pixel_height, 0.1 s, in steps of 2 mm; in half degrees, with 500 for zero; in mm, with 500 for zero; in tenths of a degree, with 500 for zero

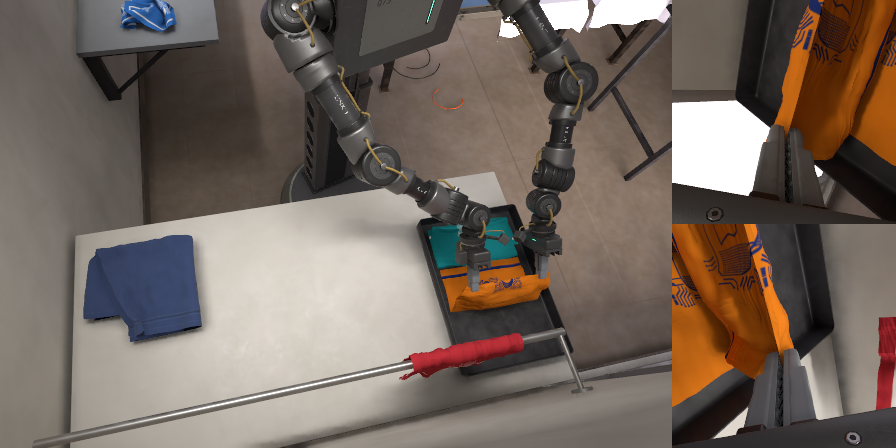R 464 1163 332, 16 64 -75, 13 -77 -63, 2. L 666 1163 374, 15 64 -76, -12 77 62, 2. Base. Camera 2089, 6 91 40, 100 -7 0

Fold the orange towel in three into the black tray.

R471283459502500501498 L538270460502500501498 B500500500
